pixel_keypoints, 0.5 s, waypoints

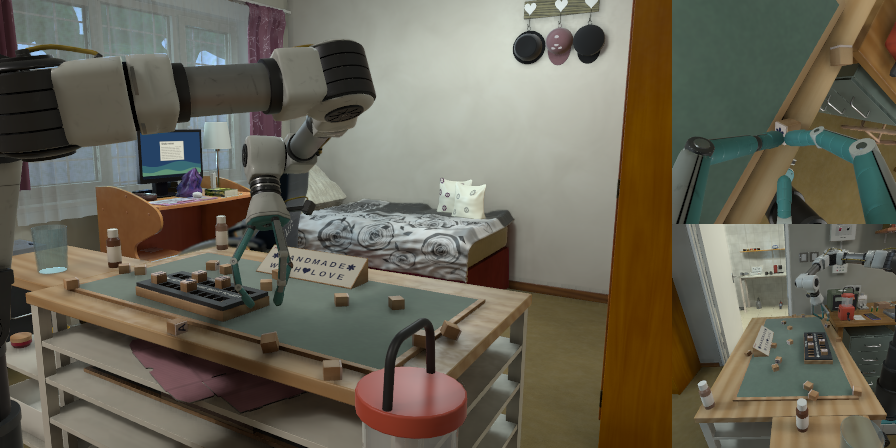R -112 138 1031, 12 94 -30, -51 -21 -84, 26, tips 0 -7 200, 6 4 200, -38 22 199. Base. Camera 398, 0 -99 -17

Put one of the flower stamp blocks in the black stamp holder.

R446536480462629468447626473t500500500i500500500m499500500 B500500500
